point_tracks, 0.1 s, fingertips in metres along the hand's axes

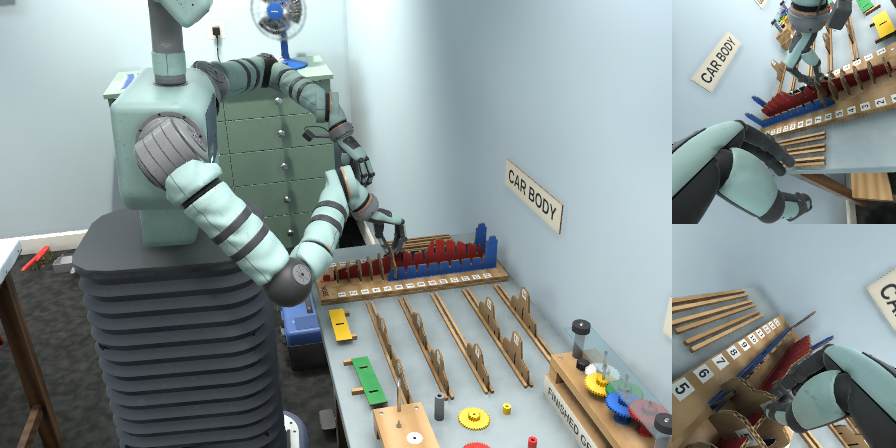R 125 56 1457, 12 91 39, 97 -19 16, 0, tips 13 33 104, 18 45 105, 4 44 106. L 52 -106 1625, 5 90 43, -76 -25 60, 30, tips 12 -18 105, 18 -60 106, 4 -61 105. Base. Camera 751, -5 -90 -43
0: (385.6, 198.6, 1.411)
1: (386.2, 248.7, 1.455)
2: (394.6, 247.0, 1.458)
3 thumb: (0.013, 0.033, 0.104)
4 index: (0.018, 0.045, 0.105)
5 middle: (0.004, 0.044, 0.106)
10: (353.6, 135.5, 1.573)
11: (347.9, 179.0, 1.640)
12: (363.2, 183.1, 1.610)
13 thumb: (0.012, -0.018, 0.105)
14 index: (0.018, -0.060, 0.106)
15 middle: (0.004, -0.061, 0.105)
base: (0.000, 0.000, 0.000)

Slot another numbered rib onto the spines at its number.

0: (385.6, 199.0, 1.411)
1: (386.1, 249.1, 1.456)
2: (394.6, 247.3, 1.459)
3 thumb: (0.013, 0.032, 0.104)
4 index: (0.018, 0.044, 0.105)
5 middle: (0.004, 0.043, 0.106)
10: (353.6, 135.5, 1.573)
11: (347.9, 178.9, 1.640)
12: (363.3, 183.1, 1.610)
